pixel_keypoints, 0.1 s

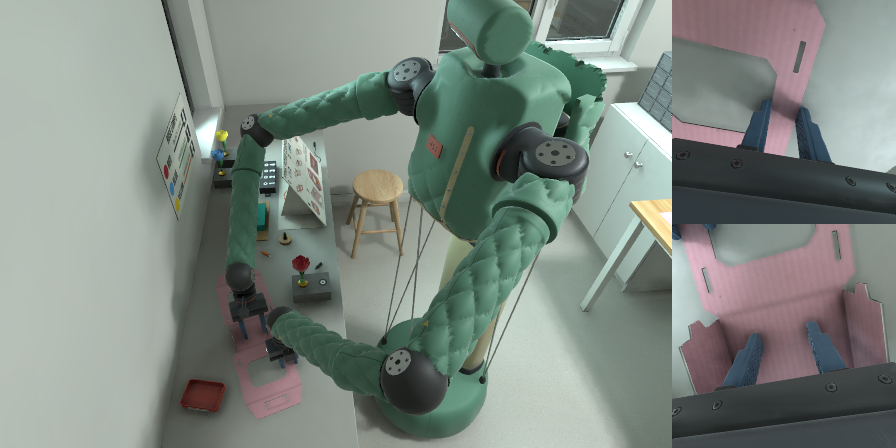R -259 343 1422, 14 90 42, -93 26 -26, 51. L -144 417 1350, 1 72 69, 93 -26 26, 29. Base. Camera 1244, -1 -72 -69

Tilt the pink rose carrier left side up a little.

R410613501429654501407664501 L448672500460699501442709499 B500500500
